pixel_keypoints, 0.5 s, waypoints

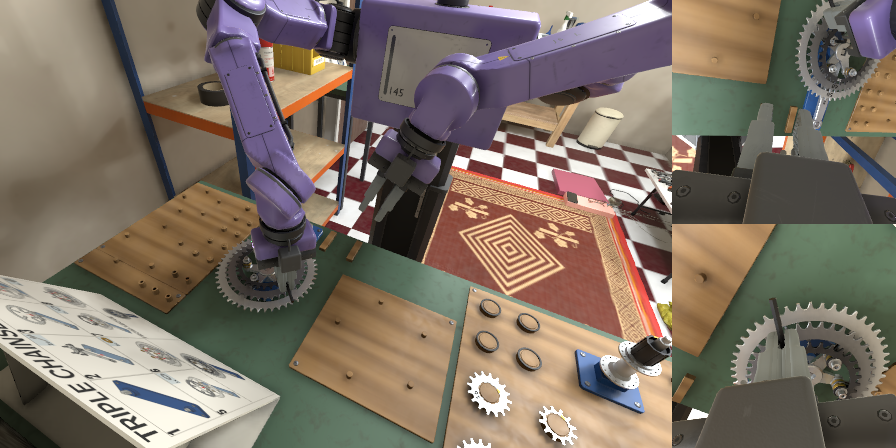R -91 104 565, -8 75 66, -93 18 -32, 4. L 65 -28 533, -42 69 59, -84 -54 3, 22. Base. Camera 546, 8 -75 -65

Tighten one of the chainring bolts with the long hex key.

R433513495442586487432584502 L576387499526464500547484500 B500500500
